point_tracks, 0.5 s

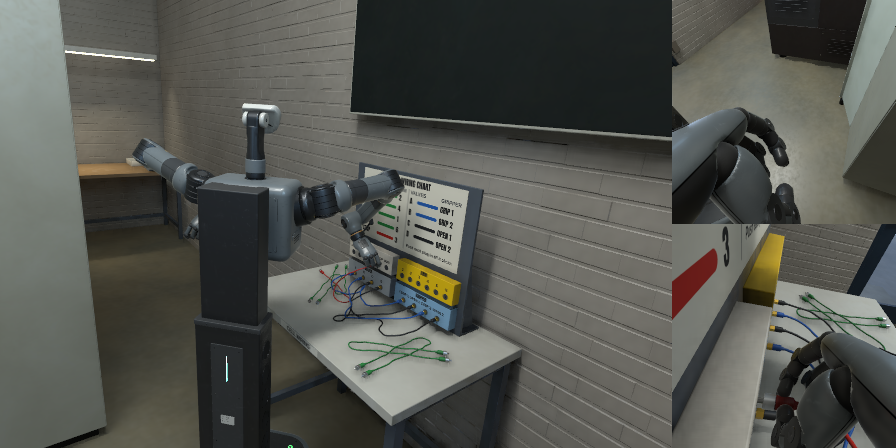R 167 182 1804, 28 84 47, 33 37 -87, 0, tips 16 34 108, 25 55 110, 6 45 63, -14 43 56. L -619 53 1809, -44 72 54, 25 -47 84, 8, tips 17 -29 107, 25 -64 108, 6 -43 74, -13 -40 67. Base. Camera 807, 6 -96 -27
0: (366.8, 242.5, 1.748)
1: (372.8, 264.2, 1.813)
2: (374.7, 266.3, 1.795)
3: (0.016, 0.034, 0.108)
4: (0.025, 0.055, 0.110)
5: (0.006, 0.045, 0.063)
6: (-0.014, 0.043, 0.056)
10: (199.1, 214.9, 1.744)
11: (193.5, 233.6, 1.820)
12: (190.1, 236.8, 1.797)
13: (0.017, -0.029, 0.107)
14: (0.025, -0.064, 0.108)
15: (0.006, -0.043, 0.074)
16: (-0.013, -0.040, 0.067)
base: (0.000, 0.000, 0.000)

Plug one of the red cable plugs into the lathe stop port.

0: (366.3, 242.1, 1.746)
1: (373.4, 262.8, 1.814)
2: (375.2, 265.1, 1.797)
3: (0.022, 0.053, 0.097)
4: (0.024, 0.035, 0.094)
6: (-0.014, 0.043, 0.057)
10: (199.0, 214.9, 1.744)
11: (193.5, 233.6, 1.820)
12: (190.0, 236.9, 1.797)
14: (0.026, -0.063, 0.108)
15: (0.006, -0.043, 0.075)
